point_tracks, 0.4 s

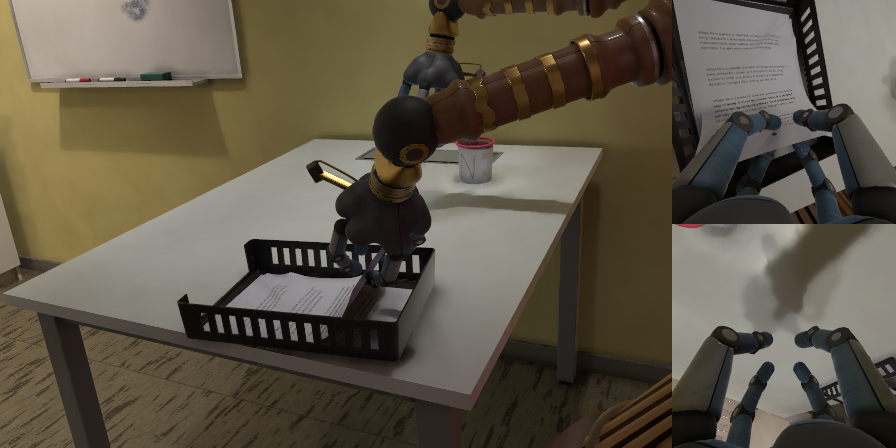R 192 -191 1430, -14 95 29, -43 20 -88, 50, tips 0 -35 179, 34 0 179, 0 34 179, -35 0 179. L 50 60 997, -12 60 79, -31 -78 55, 31, tips 0 31 179, 19 0 179, 0 -19 179, -32 0 179. Camera 496, -9 -93 -35
0: (432.9, 80.1, 1.396)
1: (427.4, 134.2, 1.461)
2: (417.6, 136.9, 1.399)
3: (0.000, -0.035, 0.179)
4: (0.034, 0.000, 0.179)
5: (0.000, 0.034, 0.179)
6: (-0.035, 0.000, 0.179)
10: (381.7, 213.8, 0.902)
11: (362.3, 248.9, 1.011)
12: (373.5, 276.1, 0.983)
13: (0.000, 0.031, 0.179)
14: (0.019, 0.000, 0.179)
15: (0.000, -0.019, 0.179)
16: (-0.032, 0.000, 0.179)

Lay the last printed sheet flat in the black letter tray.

0: (432.9, 80.1, 1.395)
1: (427.4, 134.2, 1.461)
2: (417.5, 136.9, 1.399)
3: (0.000, -0.036, 0.180)
4: (0.035, 0.000, 0.179)
5: (0.000, 0.035, 0.179)
10: (384.1, 209.5, 0.898)
11: (362.8, 241.6, 1.011)
12: (377.1, 276.2, 0.975)
13: (0.000, 0.033, 0.179)
14: (0.033, 0.000, 0.179)
15: (0.000, -0.033, 0.179)
16: (-0.033, 0.000, 0.179)
